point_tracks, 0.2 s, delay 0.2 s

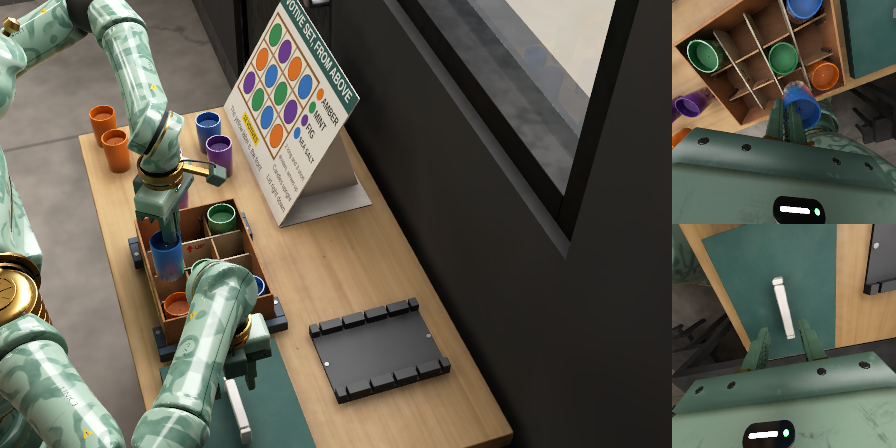R -150 234 1369, -1 70 71, 94 -23 24, 40. L -264 14 1512, -1 70 71, -31 68 -67, 4. Base. Camera 1258, 2 -70 -71
0: (225.8, 332.8, 1.284)
1: (211.7, 389.5, 1.362)
2: (251.9, 378.3, 1.376)
10: (161.6, 176.6, 1.427)
11: (167.2, 236.8, 1.504)
12: (173.6, 226.5, 1.520)
base: (0.000, 0.000, 0.000)

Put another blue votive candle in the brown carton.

0: (225.7, 332.7, 1.284)
1: (211.6, 389.4, 1.362)
2: (251.8, 378.2, 1.376)
10: (165.3, 199.3, 1.462)
11: (170.5, 256.4, 1.540)
12: (175.6, 247.9, 1.554)
